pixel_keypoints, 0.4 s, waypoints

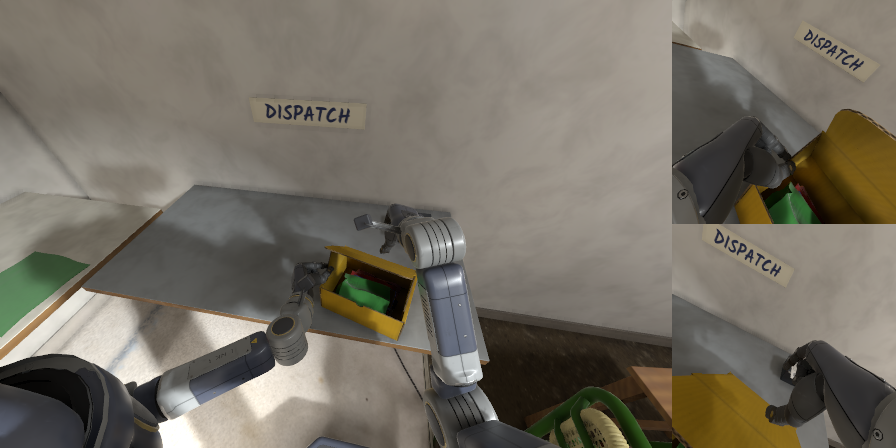R 120 28 590, -15 48 86, 20 -84 50, 40, tips 15 9 125, 15 84 125, 7 43 74, -10 41 66, -22 40 59. L -25 119 659, 67 -13 73, 69 49 -54, 0, tips 17 -37 124, 17 -51 125, 7 -45 62, -10 -43 56, -22 -42 51. Base. Head 10 42. Camera 687, 0 -74 -67

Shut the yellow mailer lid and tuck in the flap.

R561470451537523466540494459t500501500i500500500m500500500r500500500l501500500 L451578515491567499487560501t498488496i502513494m500500500r500500500l501500501 B500500500
